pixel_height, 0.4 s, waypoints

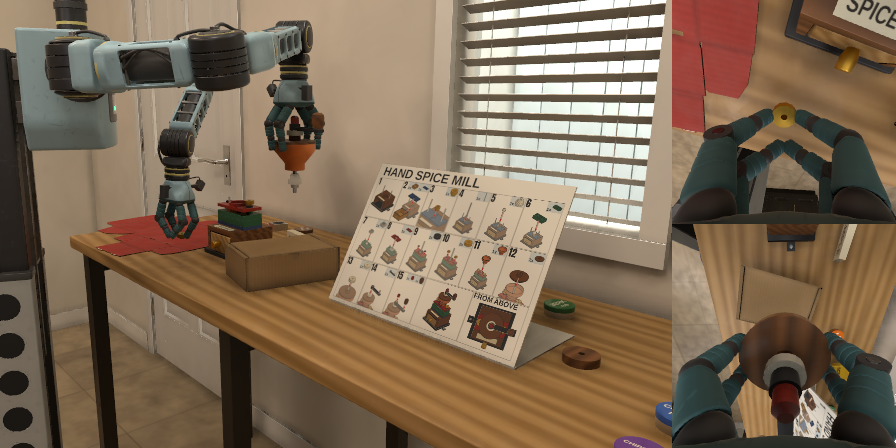R -89 104 1295, 0 100 0, 75 0 67, 76, tips 18 -45 131, 19 47 131, -19 47 131, -19 -45 131. L -391 335 1428, -6 100 -2, 86 4 -52, 18, tips 18 17 130, 19 -17 131, -19 -6 127, -19 6 127. Base. Camera 406, 0 21 98, 100 -1 0

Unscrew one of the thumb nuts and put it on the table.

R294142303500500500485t499529497i504456491m504457491r504540491 L167253021495554501485t500487495i499521491m500506497r500494497 B500500500
